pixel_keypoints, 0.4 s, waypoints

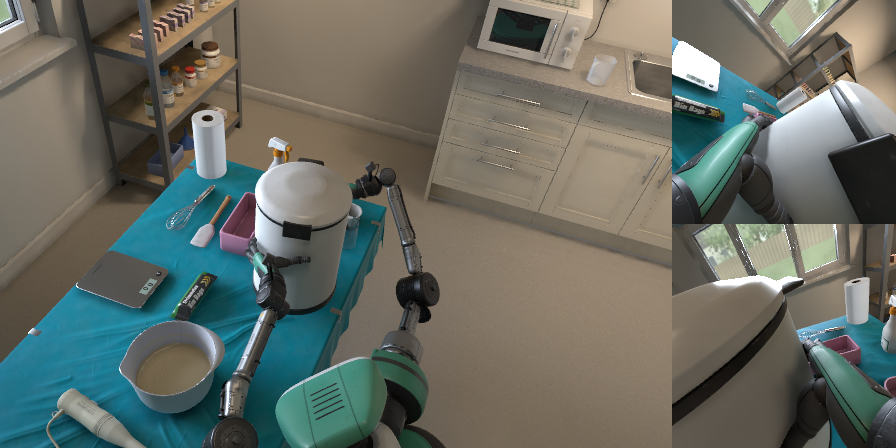R -48 -24 1579, -55 82 -16, -80 -46 38, 96, tips -2 -34 106, 14 134 103, -1 131 108, -15 125 110, -28 117 92. L -137 57 1472, 51 -46 73, 86 22 -46, 96, tips 4 35 106, 17 -132 106, 1 -135 106, -13 -132 103, -28 -117 93. Camera 1336, 9 -73 -68

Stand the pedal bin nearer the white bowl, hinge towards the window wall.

R504454463489520464462485472t517503505i507491506m505494503r502497502l500502499 L407563491458545479427521489t511494505i504510507m504509505r501502502l500499499
